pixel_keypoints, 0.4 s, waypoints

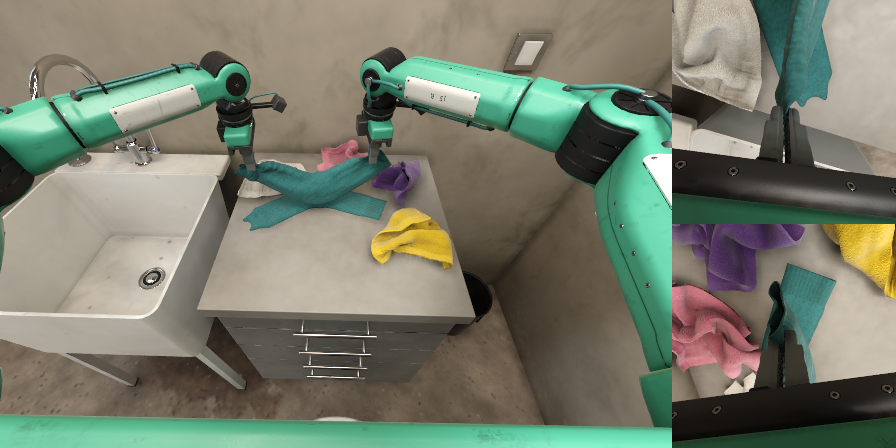R 91 -167 716, 0 60 80, 12 79 -60, 4. L -206 -144 692, -1 61 79, 10 79 -61, 3. Base. Camera 1455, 0 -66 -75

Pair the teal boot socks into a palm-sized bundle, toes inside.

R540357533530389549531397565 L406367533418407568418398552 B500500500
